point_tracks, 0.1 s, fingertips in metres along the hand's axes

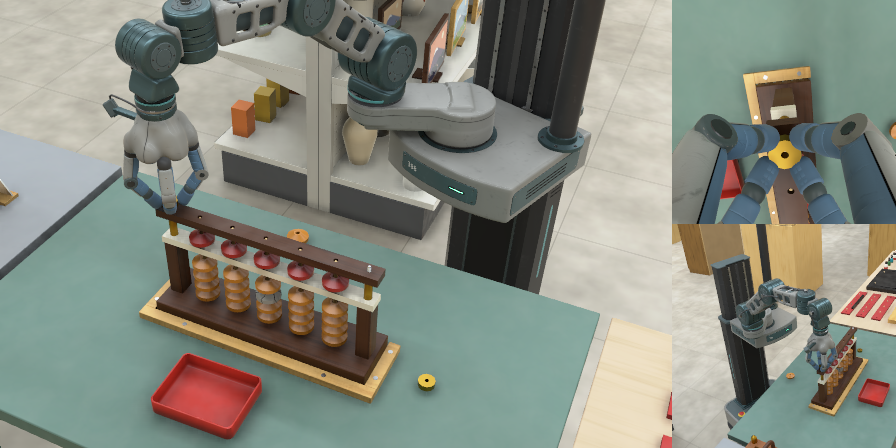R -268 -43 1361, -1 78 62, 97 -13 19, 21, tips 0 -19 157, 20 0 157, 0 21 158, -20 0 157. Base. Camera 1044, 1 -78 -62
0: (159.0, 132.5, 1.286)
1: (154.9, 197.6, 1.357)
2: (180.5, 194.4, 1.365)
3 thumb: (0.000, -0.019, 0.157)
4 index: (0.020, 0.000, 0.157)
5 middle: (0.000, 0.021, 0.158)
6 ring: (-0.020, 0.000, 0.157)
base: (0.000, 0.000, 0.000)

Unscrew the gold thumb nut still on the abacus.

0: (159.5, 132.9, 1.286)
1: (161.0, 199.2, 1.354)
2: (175.4, 193.6, 1.367)
3 thumb: (0.000, -0.007, 0.152)
4 index: (0.002, 0.000, 0.148)
5 middle: (0.000, 0.001, 0.148)
6 ring: (-0.003, 0.000, 0.148)
